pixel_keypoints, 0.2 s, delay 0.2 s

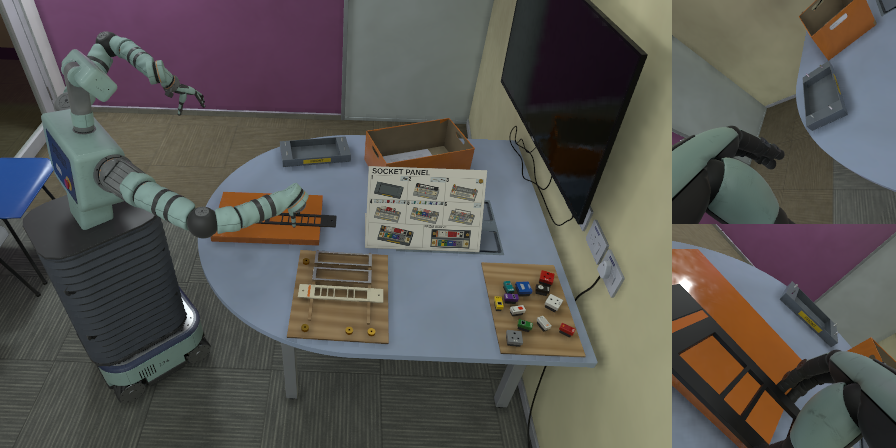R -140 -20 1851, -2 73 68, 6 -68 73, 50, tips 13 9 105, 20 71 105, 6 71 105. L -552 -439 2048, -2 73 68, -78 42 -47, 81, tips 13 10 103, 18 -89 104, 3 -89 105. Base. Camera 1419, 2 -73 -68

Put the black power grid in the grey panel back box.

R457450500457497503460482497t502528494i499484498m500486497 L350285500344334500367321500 B512572502
